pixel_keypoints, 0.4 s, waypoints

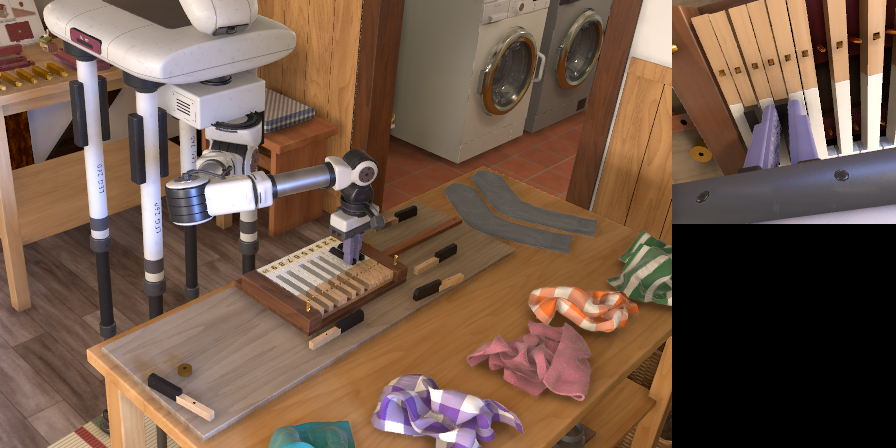R 35 74 1831, -7 87 50, -70 32 -64, 10. Base. Camera 1043, 7 -86 -50

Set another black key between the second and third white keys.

R518479500521543503508553498 B500500500
